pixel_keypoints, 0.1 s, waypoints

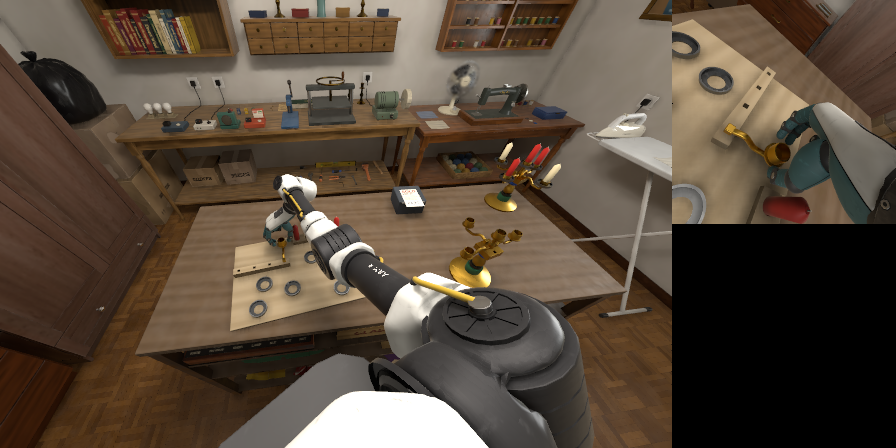R -203 61 830, 0 73 68, -97 17 -18, 39, tips 15 20 125, 23 74 125, 6 74 126, -10 40 66, -21 39 60. Base. Head -37 46. Camera 696, 0 -69 -72

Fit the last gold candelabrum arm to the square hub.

R439487500451521499439524502t502515500i498492501m498489500r500501499l501499499 B500500500 E505500
